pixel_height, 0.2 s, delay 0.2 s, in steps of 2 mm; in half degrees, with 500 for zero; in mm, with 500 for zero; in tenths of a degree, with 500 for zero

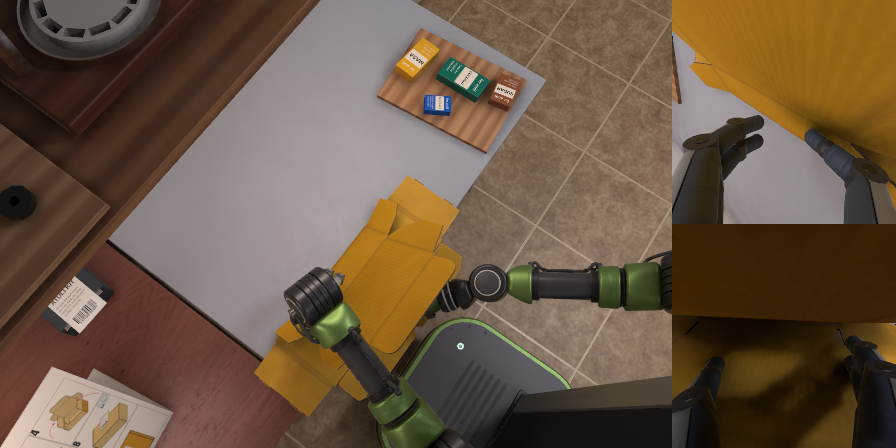R 96 1226 288, -77 46 45, 48 -6 88, 126, tips 0 -76 145, 12 74 147, -12 74 147. L -12 1172 241, 20 85 48, -32 52 -79, 44, tips 0 31 145, 12 -30 147, -12 -30 147. Base. Camera 1994, 0 95 31, 100 0 0

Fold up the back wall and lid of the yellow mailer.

R379277379500500497491t500511504i500500500m500490504 L325295411507517482531t500531500i500500500m500500500 B500500500
